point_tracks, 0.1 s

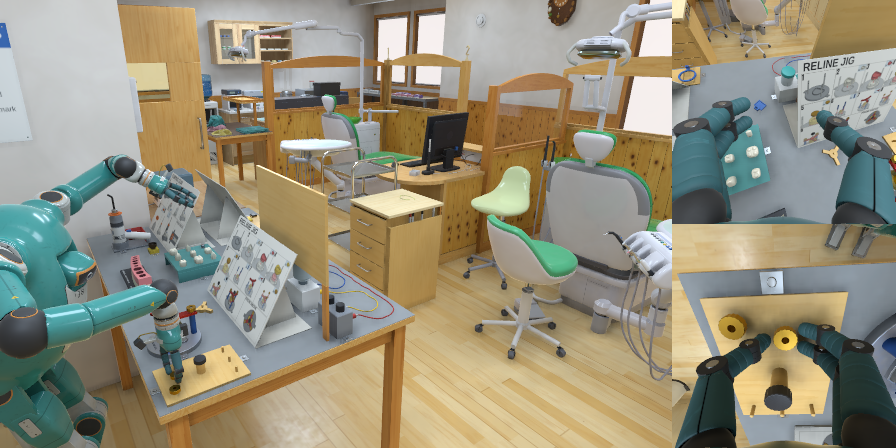R -421 390 1205, 1 94 34, -56 -28 78, 29, tips 0 -23 145, 12 24 146, -12 23 147. L -517 -80 1627, 81 47 36, 25 29 -92, 73, tips 0 46 145, 12 -45 147, -12 -44 147. Base. Camera 801, -1 -94 -35
0: (168.1, 332.5, 1.163)
1: (177.2, 376.8, 1.185)
2: (171.8, 366.8, 1.224)
3: (0.000, -0.023, 0.145)
4: (0.012, 0.024, 0.146)
5: (-0.012, 0.023, 0.147)
10: (157.0, 183.5, 1.584)
11: (188.5, 203.7, 1.584)
12: (189.6, 197.4, 1.670)
13: (0.000, 0.046, 0.145)
14: (0.012, -0.045, 0.147)
15: (-0.012, -0.044, 0.147)
base: (0.000, 0.000, 0.000)

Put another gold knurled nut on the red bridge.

0: (168.1, 332.6, 1.163)
1: (175.8, 374.3, 1.195)
2: (173.2, 369.4, 1.213)
3: (0.000, -0.013, 0.145)
4: (0.012, 0.013, 0.146)
5: (-0.012, 0.012, 0.147)
